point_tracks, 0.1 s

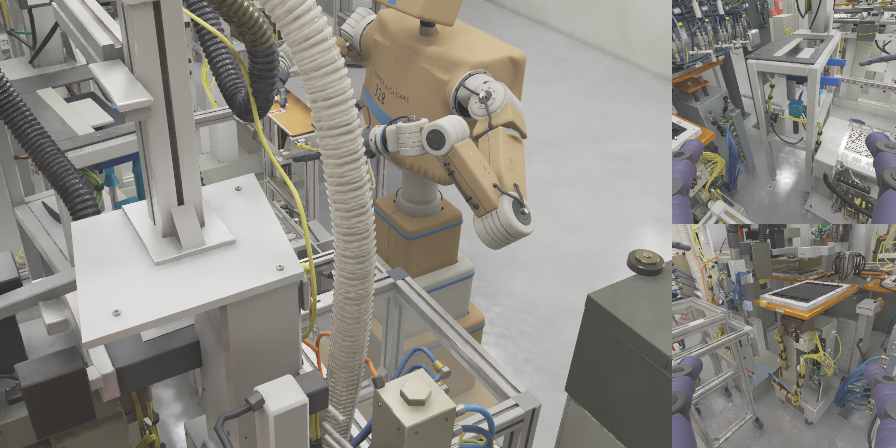R -210 -326 2038, -28 69 -66, -95 -9 31, 126, tips 0 -74 146, 0 74 147. L -39 -170 1638, -82 0 57, 50 -46 73, 126, tips 0 75 146, 0 -74 147. Camera 1434, 1 -83 -56
0: (271.5, 75.8, 2.118)
1: (281.8, 102.2, 2.015)
2: (231.8, 100.3, 2.061)
3: (0.000, -0.074, 0.146)
4: (0.000, 0.074, 0.147)
10: (364.0, 140.3, 1.569)
11: (334.0, 131.2, 1.691)
12: (298.5, 157.2, 1.584)
13: (0.000, 0.075, 0.146)
14: (0.000, -0.074, 0.147)

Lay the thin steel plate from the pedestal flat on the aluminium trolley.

0: (271.6, 76.0, 2.118)
1: (281.9, 102.4, 2.015)
2: (231.9, 100.4, 2.061)
3: (0.000, -0.073, 0.146)
4: (0.000, 0.073, 0.147)
